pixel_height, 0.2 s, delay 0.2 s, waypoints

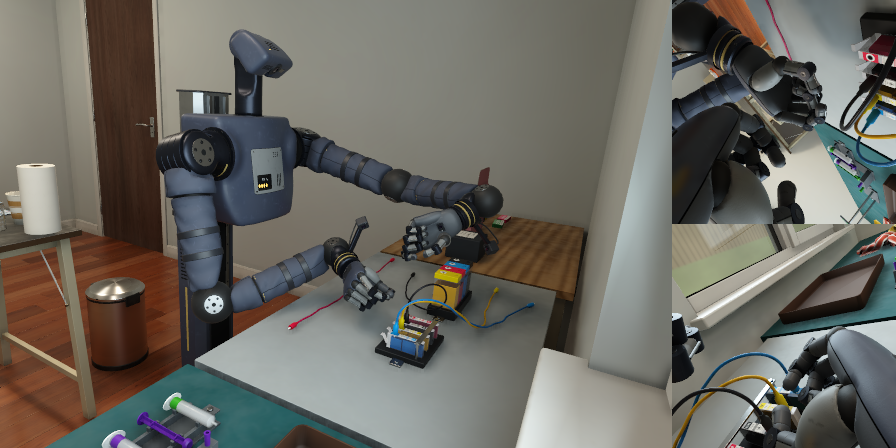R 140 383 861, 80 39 -45, -40 -22 -89, 6, tips 17 32 106, 18 63 108, 6 43 74, -10 40 66, -22 39 60. L 181 282 853, -47 22 -86, 75 -42 -52, 5, tips 18 -32 106, 18 -62 108, 6 -44 74, -10 -41 66, -21 -39 60. Base. Camera 469, 1 25 97, 100 -6 0

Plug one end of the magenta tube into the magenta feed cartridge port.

R368291096492473547501t500500500i500501500m500500500r500500500l501500499 L416256186500500500499t500500500i500500500m500500500l500500500 B500500500
